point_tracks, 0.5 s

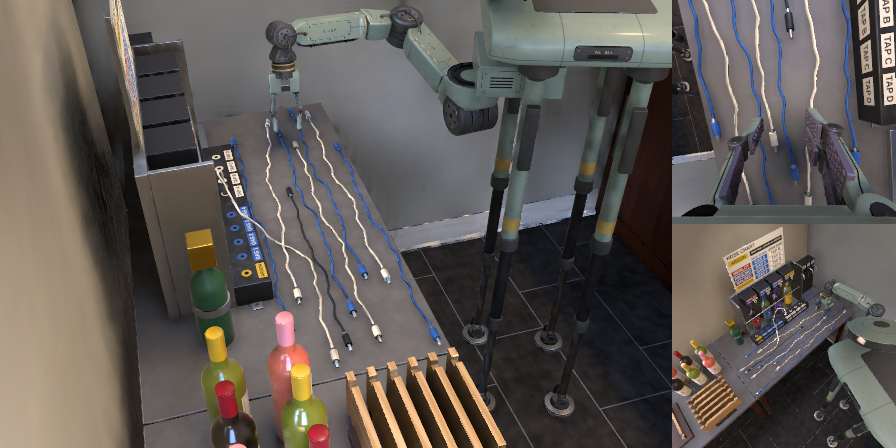R -138 -285 2015, 4 90 43, -99 8 -8, 52. Base. Camera 1924, -3 -78 -62
0: (283.3, 80.1, 1.963)
1: (299.0, 121.2, 2.018)
2: (273.4, 122.9, 2.012)
base: (0.000, 0.000, 0.000)

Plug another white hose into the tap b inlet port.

0: (292.0, 94.2, 1.998)
1: (306.4, 128.4, 2.083)
2: (282.1, 132.3, 2.069)
